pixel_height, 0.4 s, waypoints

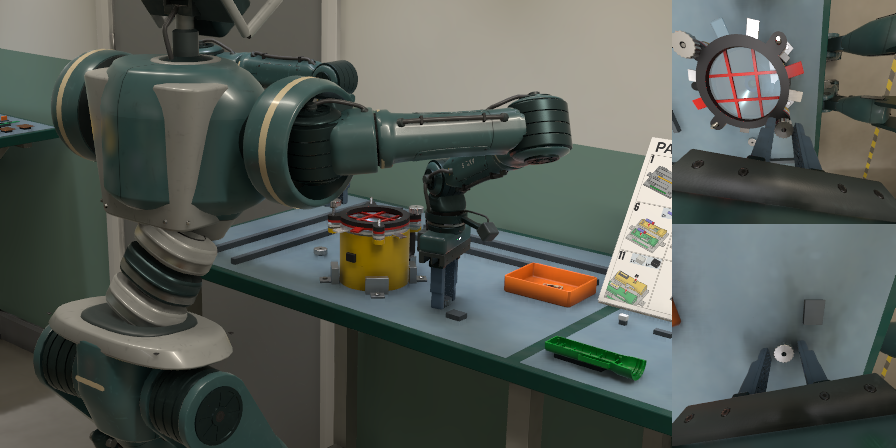R 186 644 1778, 0 100 0, -48 0 -88, 38. L 0 505 1899, 0 100 0, -85 0 -53, 24. Base. Camera 659, 0 28 96, 100 -1 0

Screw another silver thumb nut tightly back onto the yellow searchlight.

R442296015 L333199150500500500476 B500500500
